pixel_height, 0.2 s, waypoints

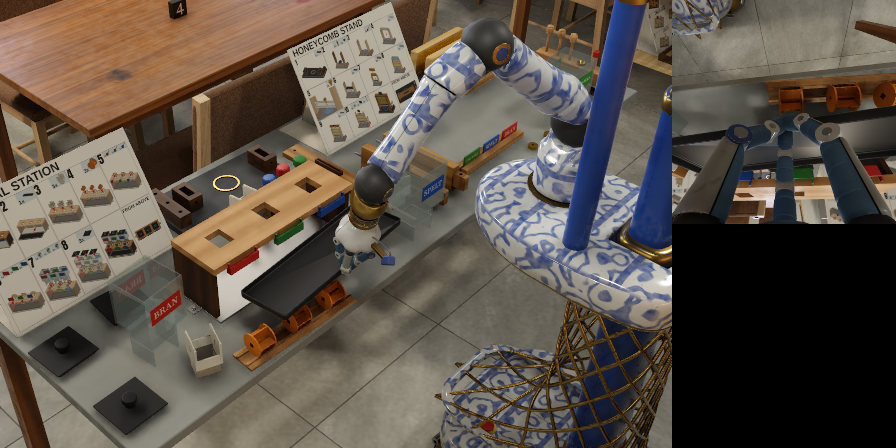R 40 1204 1394, -17 96 20, -97 -13 -20, 0, tips 0 -5 146, 8 1 146, -8 6 147. Base. Camera 1342, 1 62 79, 100 -1 0

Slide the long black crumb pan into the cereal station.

R343266125500500501526t500522485i472487477m528481475 B500500500
